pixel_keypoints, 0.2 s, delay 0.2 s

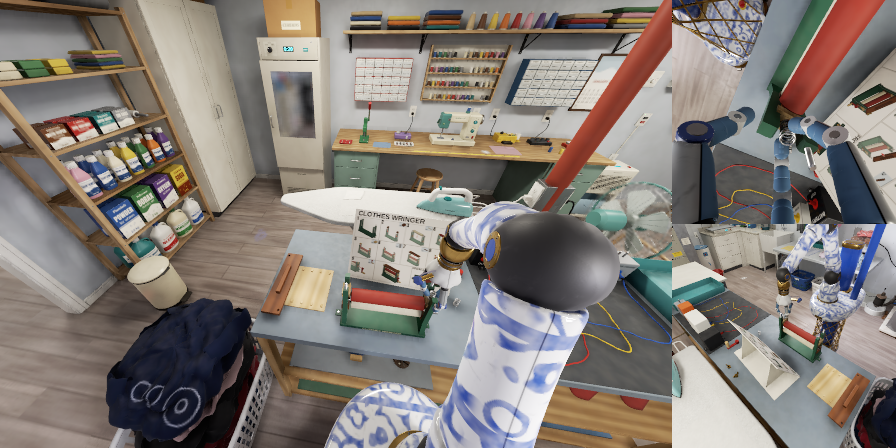R 301 219 694, 0 77 63, 15 -63 76, 36, tips 0 -46 147, 14 6 147, -16 6 147. Base. Camera 1625, 0 -78 -63

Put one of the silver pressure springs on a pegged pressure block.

R607566500597619492594589507t500501500i509506500m489507500 B500500500
